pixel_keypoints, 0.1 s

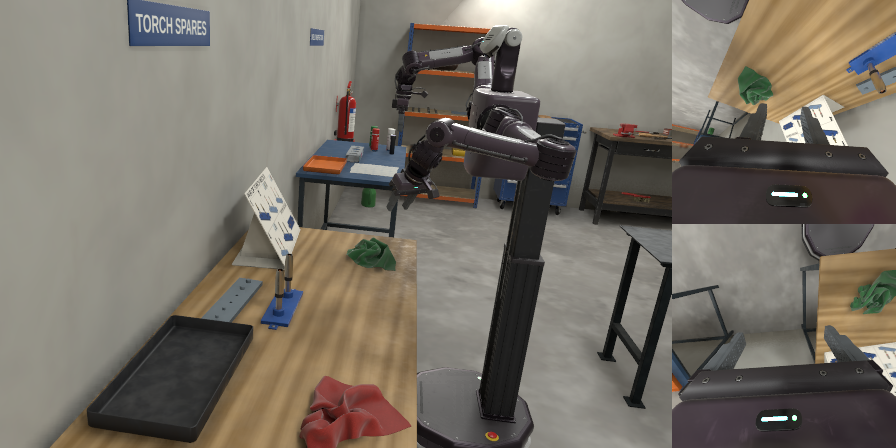R 275 -415 2353, -7 95 31, -14 29 -95, 110. L 186 -55 1651, -30 64 71, -89 9 -45, 46. Base. Camera 775, 7 -95 -32

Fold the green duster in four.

R567314506563355505562359505 L577430500551472500570470500 B500500500
